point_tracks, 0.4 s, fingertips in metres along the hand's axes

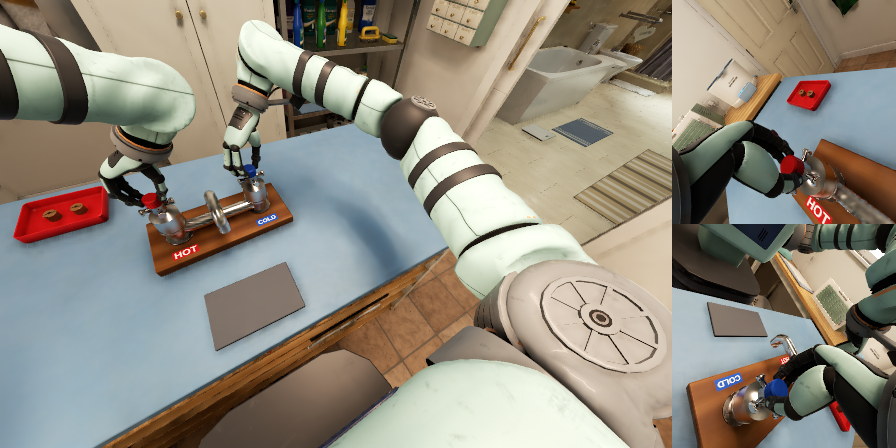R -183 -118 473, -8 61 79, -51 66 -56, 19, tips 13 24 104, 20 55 105, 5 57 105. L -335 -47 404, -8 60 79, 97 -15 21, 20, tips 13 -23 104, 20 -56 105, 5 -55 105. Base. Camera 465, 8 -60 -79
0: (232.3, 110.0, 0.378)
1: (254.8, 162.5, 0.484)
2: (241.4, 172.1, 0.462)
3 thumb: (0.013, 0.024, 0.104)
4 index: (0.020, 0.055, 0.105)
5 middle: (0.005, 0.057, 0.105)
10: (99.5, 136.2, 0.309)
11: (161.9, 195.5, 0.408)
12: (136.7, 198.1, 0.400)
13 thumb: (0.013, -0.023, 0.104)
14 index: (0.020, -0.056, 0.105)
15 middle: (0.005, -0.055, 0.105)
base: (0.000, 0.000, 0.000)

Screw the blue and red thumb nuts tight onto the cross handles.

0: (231.8, 110.1, 0.377)
1: (253.7, 165.6, 0.476)
2: (242.1, 168.7, 0.468)
3 thumb: (0.014, 0.039, 0.100)
4 index: (0.019, 0.046, 0.103)
5 middle: (0.005, 0.049, 0.102)
10: (99.6, 136.6, 0.309)
11: (155.6, 198.6, 0.403)
12: (143.4, 195.3, 0.405)
13 thumb: (0.014, -0.037, 0.100)
14 index: (0.019, -0.049, 0.103)
15 middle: (0.005, -0.048, 0.102)
